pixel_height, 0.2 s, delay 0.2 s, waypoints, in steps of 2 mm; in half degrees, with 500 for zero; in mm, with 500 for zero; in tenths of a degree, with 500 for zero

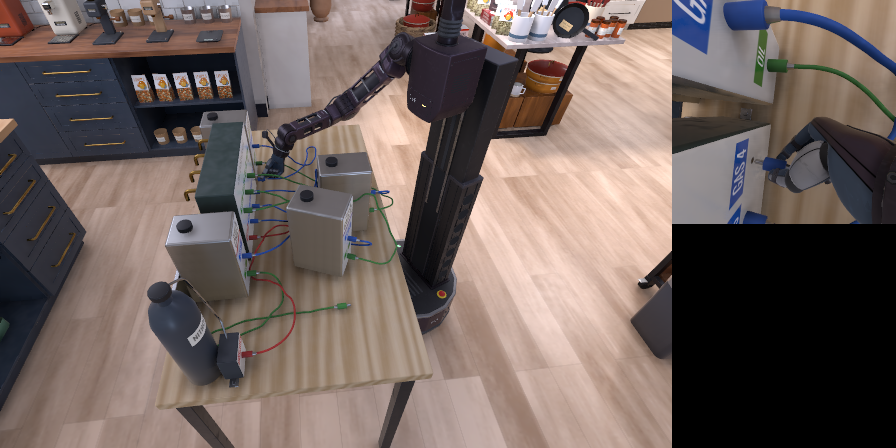R -290 899 1139, -57 45 -68, 4 85 53, 4, tips 13 27 105, 13 50 106, 6 38 52, -8 36 47, -18 35 43. Base. Camera 1830, 0 71 70, 100 0 0

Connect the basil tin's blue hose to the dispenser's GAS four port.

R261177465500500500496t501516495i503481493m500500500r500500500l500499500 B500500500
